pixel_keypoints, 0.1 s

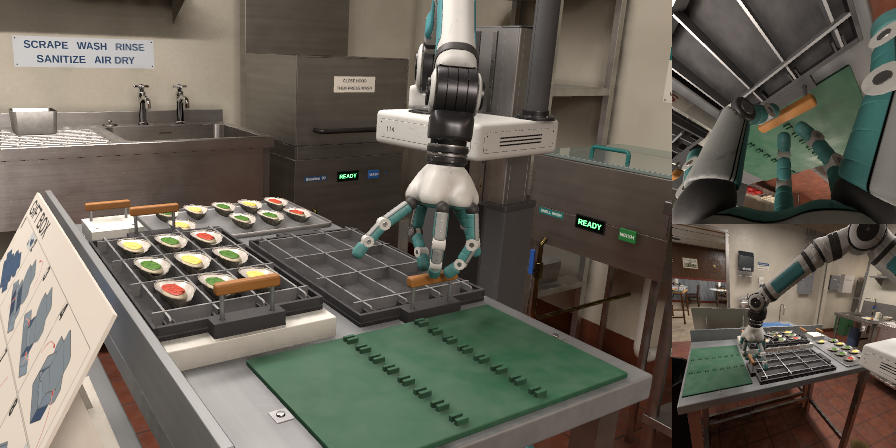R 145 61 944, -10 99 13, 49 16 -86, 29, tips 0 -22 147, 111 -36 129, 14 18 147, -13 18 147, -111 -36 130. Base. Camera 377, 3 -96 -26

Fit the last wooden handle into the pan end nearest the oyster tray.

R602407496583524495602532499t500500500i500500500m500500500r500500500l499500499 B500500500
